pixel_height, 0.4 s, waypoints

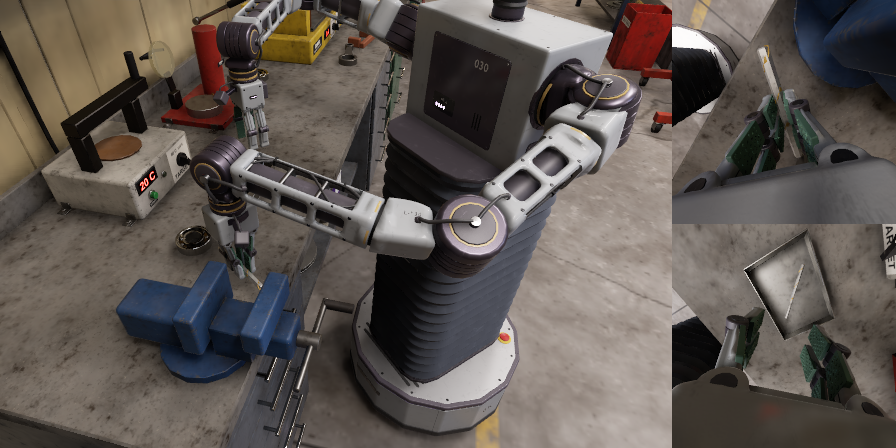R -206 544 961, 1 100 0, -55 1 84, 60. L -185 619 595, 0 100 1, -74 0 -67, 12. Camera 685, 0 66 76, 100 -1 0

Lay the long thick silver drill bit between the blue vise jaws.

R251135141500500500500 L229235173500553499488
